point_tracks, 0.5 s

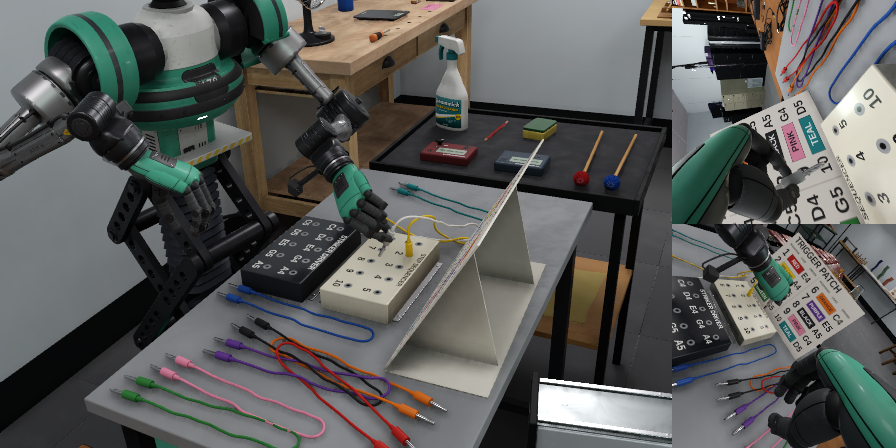R -240 -1 1143, 6 88 46, 100 -8 2, 18, tips 15 30 124, 21 63 125, 4 63 125, -12 64 122, -27 66 109. L 92 16 1278, 79 58 19, 16 -49 86, 2, tips 17 -35 124, 16 -59 124, 7 -45 63, -10 -43 56, -22 -42 50. Base. Camera 1550, -7 -89 -46
0: (172.8, 153.1, 1.087)
1: (173.7, 223.4, 1.142)
2: (197.3, 221.5, 1.143)
3: (0.015, 0.030, 0.124)
4: (0.021, 0.063, 0.125)
5: (0.004, 0.063, 0.125)
6: (-0.012, 0.064, 0.122)
7: (-0.027, 0.066, 0.109)
10: (333.3, 192.6, 1.255)
11: (386.7, 229.0, 1.287)
12: (385.5, 235.1, 1.268)
13: (0.017, -0.035, 0.124)
14: (0.016, -0.059, 0.124)
15: (0.007, -0.045, 0.063)
16: (-0.010, -0.043, 0.056)
17: (-0.022, -0.042, 0.050)
base: (0.000, 0.000, 0.000)

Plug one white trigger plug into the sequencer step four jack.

10: (332.8, 198.8, 1.259)
11: (386.9, 234.1, 1.290)
12: (385.8, 239.9, 1.272)
13: (0.018, -0.047, 0.120)
14: (0.018, -0.048, 0.120)
16: (-0.010, -0.042, 0.056)
17: (-0.021, -0.042, 0.051)
